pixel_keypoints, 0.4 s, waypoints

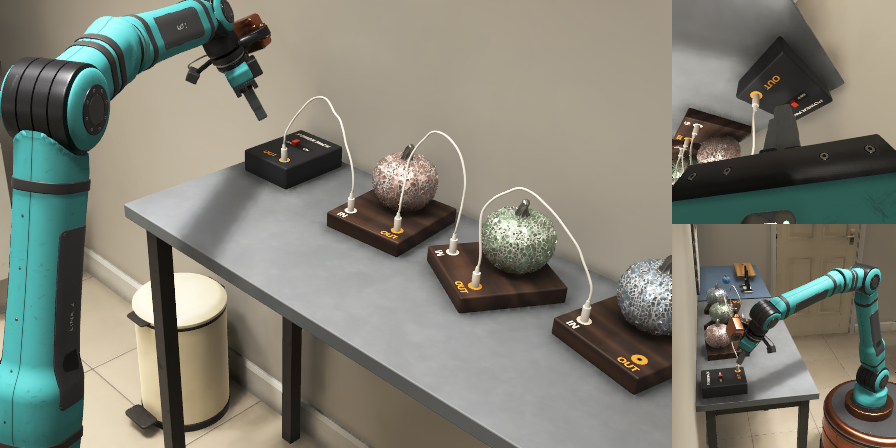R -156 -229 1740, 40 74 53, -26 -47 85, 0. Camera 1624, 3 -88 -48

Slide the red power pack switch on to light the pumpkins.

R424252531449329527448324527
